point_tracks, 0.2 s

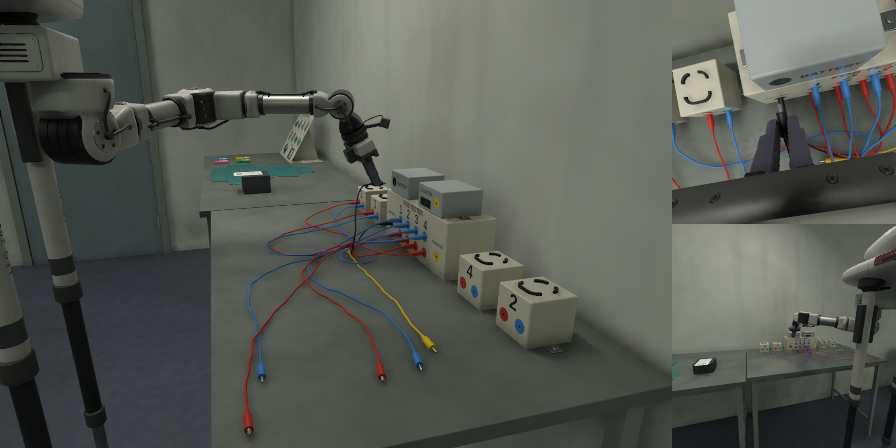R 107 -118 1238, 42 83 36, 25 28 -93, 11. Base. Camera 1239, -1 -96 -29
0: (356.7, 139.9, 1.195)
1: (372.8, 178.5, 1.253)
2: (376.5, 180.7, 1.224)
base: (0.000, 0.000, 0.000)

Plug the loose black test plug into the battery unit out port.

0: (360.0, 139.0, 1.193)
1: (376.6, 178.1, 1.246)
2: (379.1, 179.5, 1.227)
